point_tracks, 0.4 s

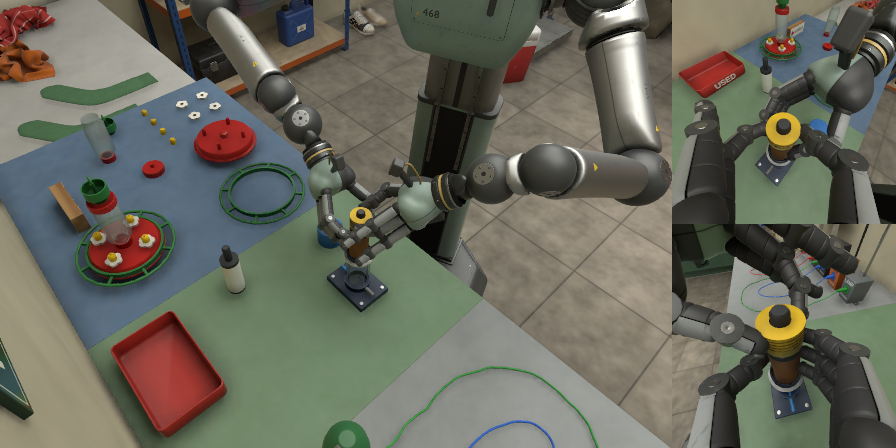R 41 13 884, 46 88 -12, -85 40 -34, 31, tips 0 -24 144, 23 22 146, 0 24 146, -23 22 145. L 50 -14 842, -80 23 56, 22 -75 63, 30, tips 0 24 144, 23 -84 143, 0 -24 147, -23 -84 143. Base. Camera 862, 0 -65 -76
0: (328.0, 174.3, 0.898)
1: (368.1, 224.4, 0.893)
2: (345.5, 235.2, 0.876)
3: (0.000, -0.024, 0.144)
4: (0.023, 0.022, 0.146)
5: (0.000, 0.024, 0.146)
6: (-0.023, 0.022, 0.145)
10: (423.5, 197.6, 0.775)
11: (365.7, 205.1, 0.858)
12: (360.4, 225.7, 0.827)
13: (0.000, 0.024, 0.144)
14: (0.023, -0.084, 0.143)
15: (0.000, -0.024, 0.147)
16: (-0.023, -0.084, 0.143)
base: (0.000, 0.000, 0.000)

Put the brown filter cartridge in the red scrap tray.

0: (327.2, 174.1, 0.899)
1: (364.1, 225.8, 0.890)
2: (348.0, 233.5, 0.878)
3: (0.000, 0.016, 0.121)
4: (0.023, 0.000, 0.138)
5: (0.000, -0.001, 0.137)
6: (-0.023, 0.000, 0.137)
10: (425.3, 192.8, 0.767)
11: (366.1, 203.8, 0.845)
12: (362.4, 218.3, 0.823)
13: (0.000, -0.015, 0.122)
14: (0.023, -0.089, 0.140)
15: (0.000, 0.034, 0.102)
16: (-0.023, -0.089, 0.140)
